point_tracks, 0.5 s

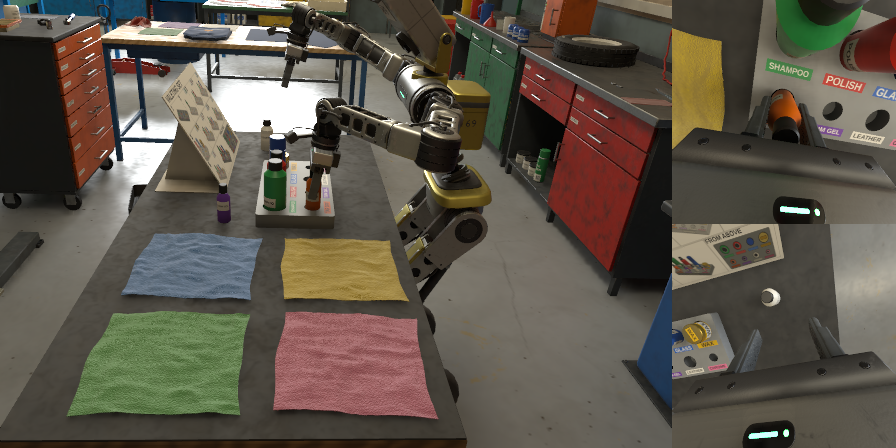R -163 -461 1813, -31 85 42, -6 -46 88, 66. L -58 -83 1404, -23 87 44, -6 -46 88, 36. Base. Camera 1474, 6 -89 -46
0: (295.0, 43.1, 1.762)
1: (284.1, 83.0, 1.775)
2: (284.7, 76.6, 1.851)
10: (322.4, 145.1, 1.351)
11: (311.4, 185.2, 1.429)
12: (311.8, 194.5, 1.379)
base: (0.000, 0.000, 0.000)

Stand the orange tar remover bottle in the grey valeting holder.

0: (295.1, 43.0, 1.762)
1: (284.2, 83.0, 1.774)
2: (284.8, 76.6, 1.851)
10: (322.4, 151.1, 1.359)
11: (311.5, 191.0, 1.434)
12: (311.9, 199.6, 1.389)
